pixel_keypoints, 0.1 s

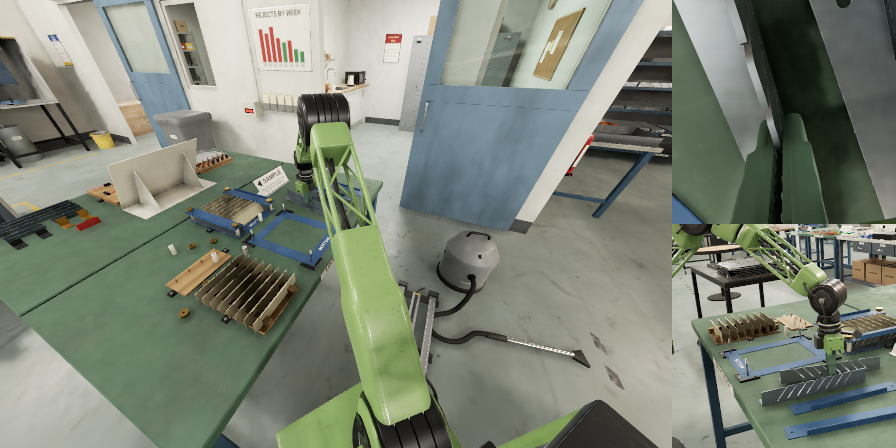R -145 -107 1181, 0 80 60, 60 -48 64, 3. Base. Camera 628, 0 -80 -60

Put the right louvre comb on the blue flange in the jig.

R470435496471467500472466493 B500500500
